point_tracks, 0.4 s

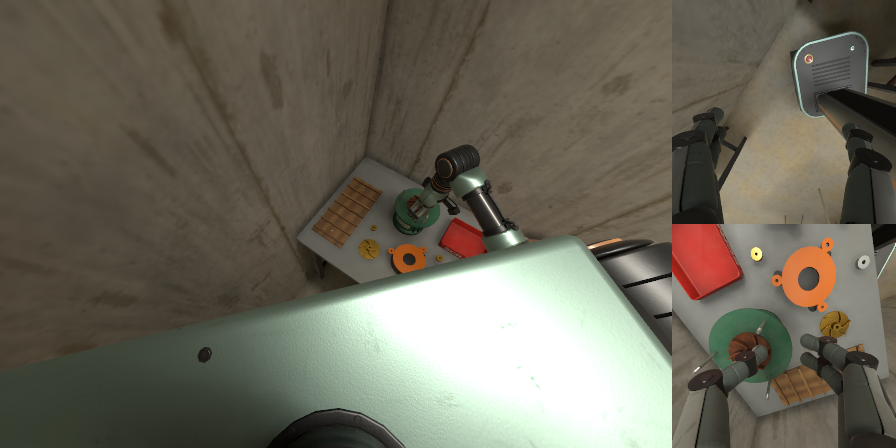R 281 -39 733, 0 44 90, -84 49 -24, 36, tips 0 -27 145, 12 26 146, -12 26 147. L -272 451 686, 0 44 90, 100 4 -2, 126, tips 0 75 146, 12 -74 147, -12 -74 147. Base. Camera 867, 0 -44 -90
0: (435.7, 190.1, 0.625)
1: (427.1, 206.9, 0.739)
2: (414.5, 215.1, 0.726)
3: (0.000, -0.027, 0.145)
4: (0.012, 0.026, 0.146)
5: (-0.012, 0.026, 0.147)
10: (229.5, 377.5, 0.578)
11: (269.8, 371.3, 0.684)
12: (222.4, 369.1, 0.687)
13: (0.000, 0.075, 0.146)
14: (0.012, -0.074, 0.147)
15: (-0.012, -0.074, 0.147)
base: (0.000, 0.000, 0.000)

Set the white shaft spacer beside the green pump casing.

0: (440.6, 171.3, 0.670)
1: (431.9, 189.7, 0.785)
2: (420.0, 197.2, 0.772)
3: (0.000, -0.026, 0.145)
10: (229.5, 377.2, 0.578)
11: (269.8, 371.2, 0.685)
12: (222.4, 368.9, 0.687)
13: (0.000, 0.075, 0.145)
